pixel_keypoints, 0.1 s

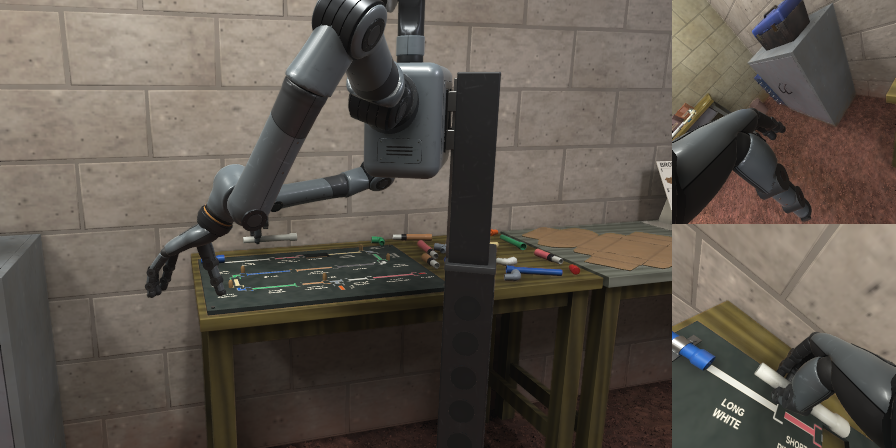R -253 44 1822, -1 97 23, -26 -23 94, 13, tips 17 31 123, 25 60 125, 6 60 124, -14 43 56. L -276 119 1074, -1 97 22, 99 4 -14, 96, tips 17 13 122, 29 -106 123, 6 -107 125, -18 -107 121. Base. Camera 543, 0 -97 -23

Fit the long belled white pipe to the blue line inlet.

R417465500418521503418519496t505531487i499483493m500487494r500500500 L351500500 B500500500
